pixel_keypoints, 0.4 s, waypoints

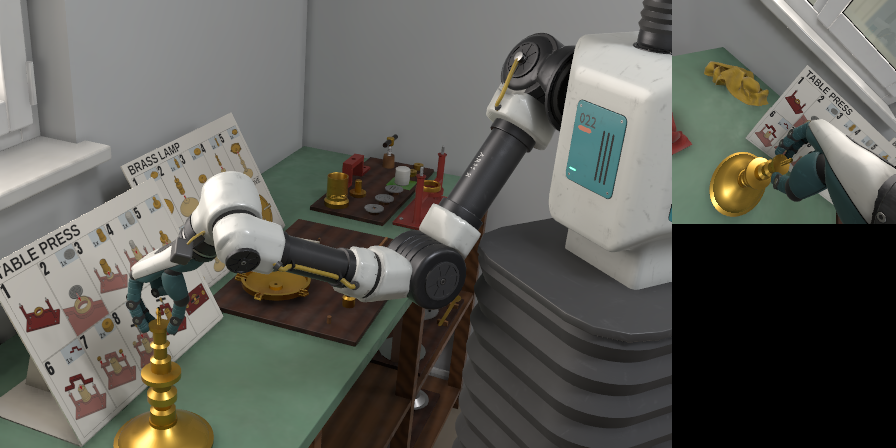R -251 141 1157, -5 91 40, -95 -17 27, 23, tips 15 28 124, 25 65 126, 6 66 125, -10 41 57, -22 41 52. Base. Camera 834, 5 -91 -41

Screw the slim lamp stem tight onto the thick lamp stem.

R320534498327654494321639504t502513496i498492498m500494498r500501499l500500500 B500500500
